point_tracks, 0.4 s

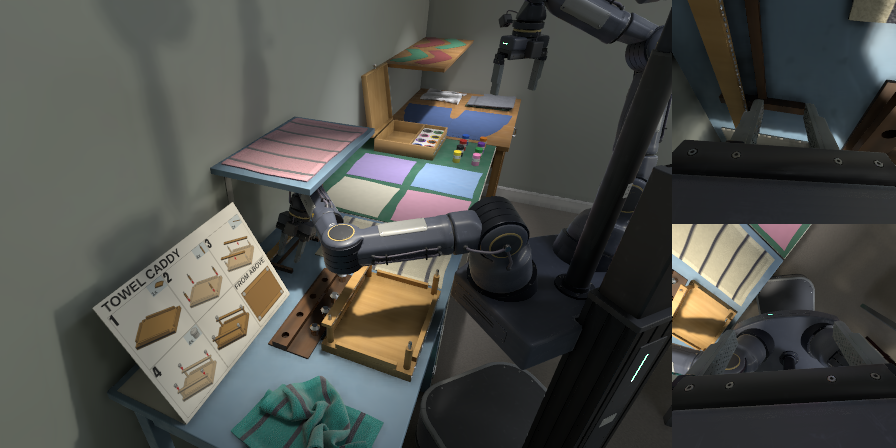R 451 -346 1049, 0 84 54, 93 -21 31, 110. L -140 92 1243, -27 90 33, 88 37 -30, 46. Base. Camera 794, 0 -84 -54
0: (524.7, 34.8, 0.984)
1: (492.4, 89.0, 1.028)
2: (533.1, 83.8, 1.069)
10: (298.0, 217.4, 1.203)
11: (297.6, 258.1, 1.233)
12: (279.1, 249.5, 1.253)
base: (0.000, 0.000, 0.000)

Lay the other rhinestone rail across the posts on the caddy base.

0: (524.8, 34.9, 0.984)
1: (492.5, 89.0, 1.028)
2: (533.1, 83.9, 1.069)
10: (285.9, 214.5, 1.218)
11: (287.3, 255.0, 1.246)
12: (269.0, 247.3, 1.267)
